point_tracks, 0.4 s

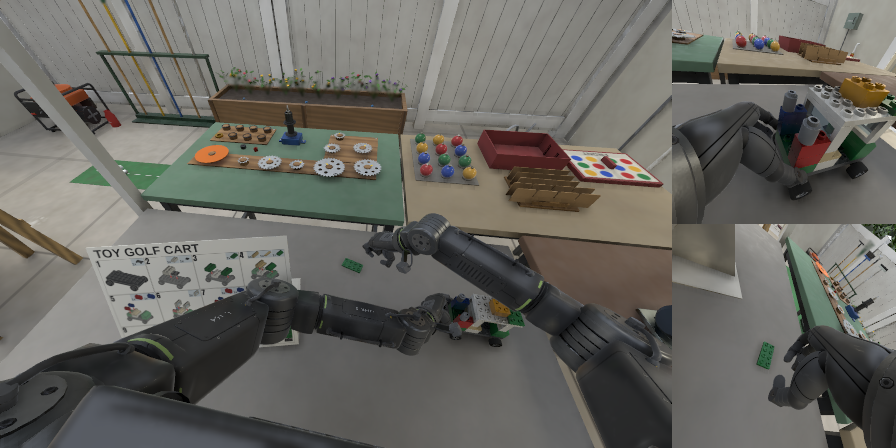R 115 101 664, 0 68 73, -76 -48 44, 12, tips 14 22 91, 14 57 91, 6 36 62, -8 34 55, -18 33 50. L 310 239 626, 76 52 40, -16 74 -66, 41, tips 12 -3 105, 13 -74 106, 6 -38 53, -9 -35 47, -18 -35 43. Base. Head 10 48. Camera 1431, 0 -67 -75
0: (382.2, 231.0, 0.576)
1: (380.8, 262.3, 0.657)
2: (371.4, 256.1, 0.671)
3: (0.014, 0.022, 0.091)
4: (0.014, 0.057, 0.091)
5: (0.006, 0.036, 0.062)
6: (-0.008, 0.034, 0.055)
7: (-0.018, 0.033, 0.050)
10: (425.3, 296.1, 0.578)
11: (454.9, 325.9, 0.606)
12: (451.0, 303.0, 0.646)
13: (0.012, -0.003, 0.105)
14: (0.013, -0.074, 0.106)
15: (0.006, -0.038, 0.053)
16: (-0.009, -0.035, 0.047)
17: (-0.018, -0.035, 0.043)
base: (0.000, 0.000, 0.000)
head: (0.174, 0.839)

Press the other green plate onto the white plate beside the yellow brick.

0: (358.6, 225.0, 0.648)
1: (360.8, 252.9, 0.732)
2: (351.4, 248.9, 0.742)
3: (0.014, 0.023, 0.091)
6: (-0.008, 0.033, 0.055)
10: (425.2, 296.0, 0.578)
11: (454.4, 322.8, 0.611)
12: (451.4, 305.7, 0.641)
13: (0.013, -0.016, 0.105)
14: (0.013, -0.063, 0.105)
